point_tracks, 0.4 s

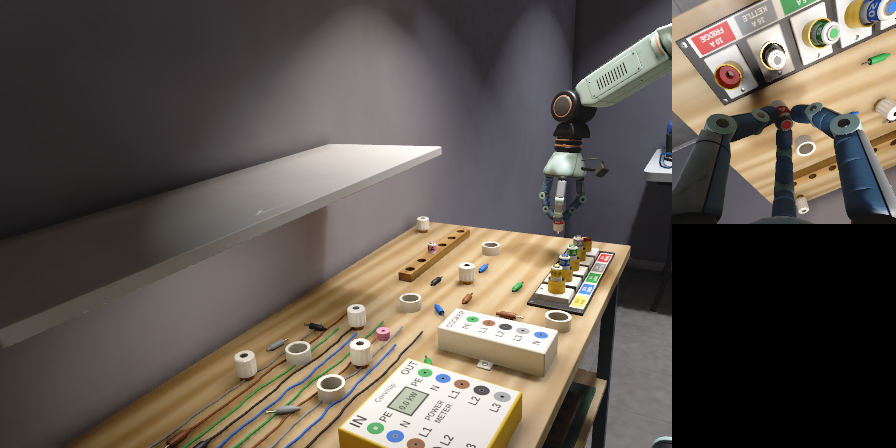R 533 -22 1222, -5 98 19, -100 -4 -4, 16, tips 0 -15 146, 15 8 146, -13 8 146. Base. Camera 514, -9 -95 -30
0: (564.9, 163.4, 1.199)
1: (565.2, 214.1, 1.223)
2: (550.6, 213.4, 1.221)
3: (0.000, -0.015, 0.146)
4: (0.015, 0.008, 0.146)
5: (-0.013, 0.008, 0.146)
base: (0.000, 0.000, 0.000)

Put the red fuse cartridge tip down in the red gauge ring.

0: (592.9, 166.7, 1.204)
1: (589.3, 216.7, 1.230)
2: (581.0, 216.4, 1.229)
3: (0.000, 0.000, 0.138)
4: (-0.006, -0.003, 0.133)
5: (0.007, -0.004, 0.133)
